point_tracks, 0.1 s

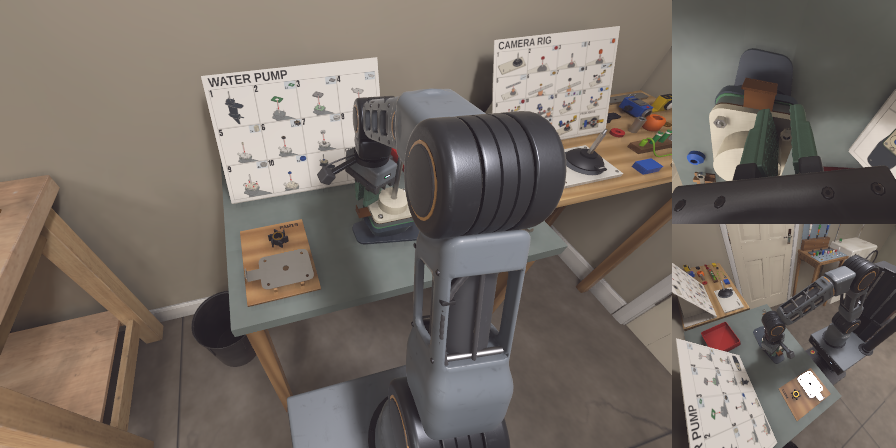R 69 -63 709, 0 66 75, -62 -59 52, 15. Base. Head -14 49. Camera 590, 0 -66 -75
0: (371.0, 148.9, 0.619)
1: (371.6, 198.8, 0.700)
2: (360.9, 190.1, 0.718)
base: (0.000, 0.000, 0.000)
head: (-0.249, 0.848)

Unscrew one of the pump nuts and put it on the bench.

0: (369.1, 147.1, 0.623)
1: (366.3, 197.9, 0.702)
2: (362.9, 187.1, 0.724)
